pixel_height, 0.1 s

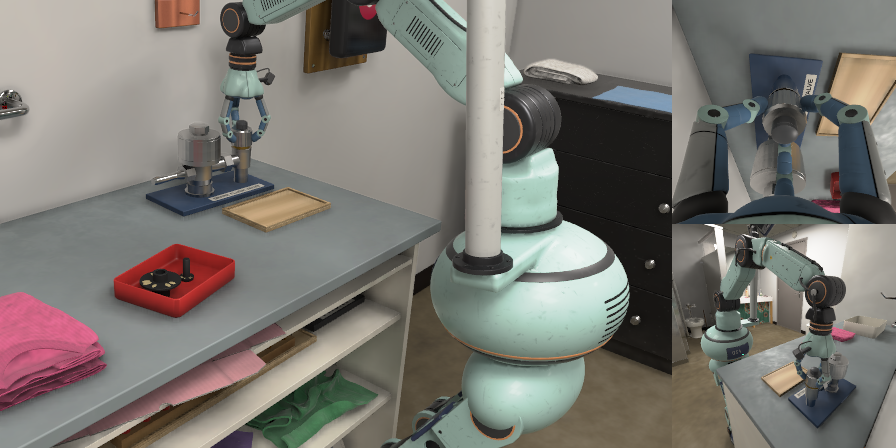R -182 482 1613, 0 100 -1, 40 0 -92, 41, tips 0 -29 146, 26 14 146, -23 14 145. Base. Camera 607, 3 39 92, 100 -7 0

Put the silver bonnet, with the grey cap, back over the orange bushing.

R240135123499514500485t500513495i483489492m513492494 B500500500
